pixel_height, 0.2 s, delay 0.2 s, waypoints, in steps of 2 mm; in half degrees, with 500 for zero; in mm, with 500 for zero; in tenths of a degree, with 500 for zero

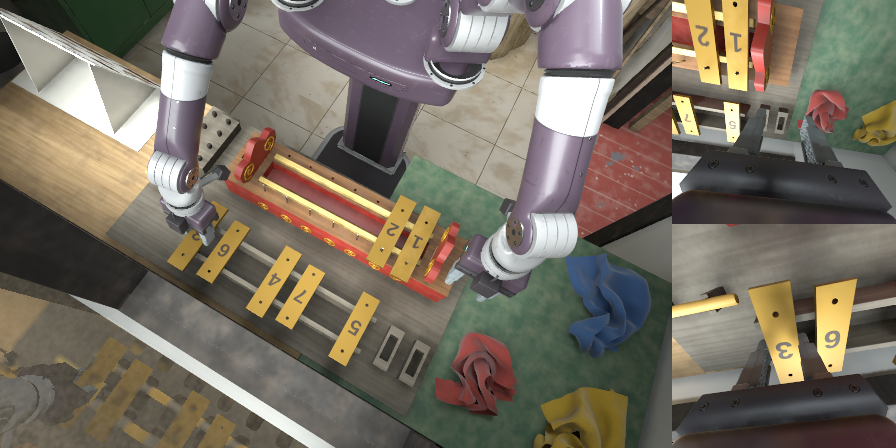R -254 807 281, -7 99 -13, 87 -1 -50, 40. L 263 670 145, -5 100 -8, 87 1 -49, 50. Base. Camera 1675, 4 93 35, 100 -5 0

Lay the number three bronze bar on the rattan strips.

R205220464501500500490 L467282503 B500500500
